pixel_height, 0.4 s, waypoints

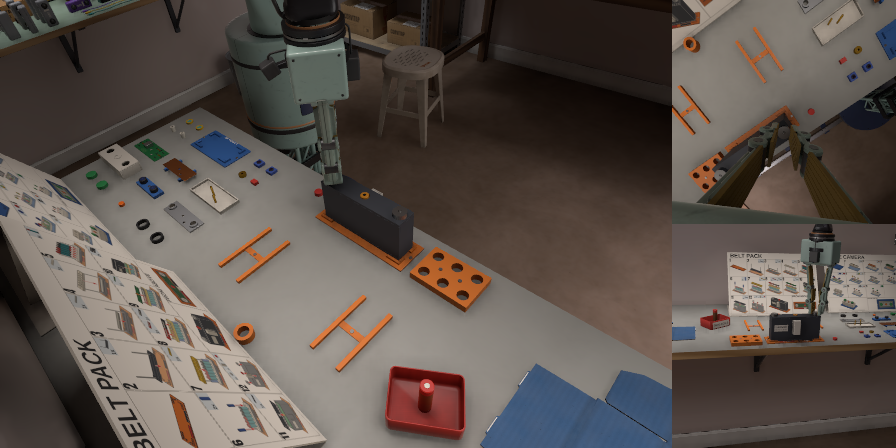R -54 484 629, 0 100 0, -5 0 100, 22. Base. Camera 606, -7 71 70, 100 9 0

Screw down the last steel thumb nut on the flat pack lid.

R331166123500575500495 B500500500
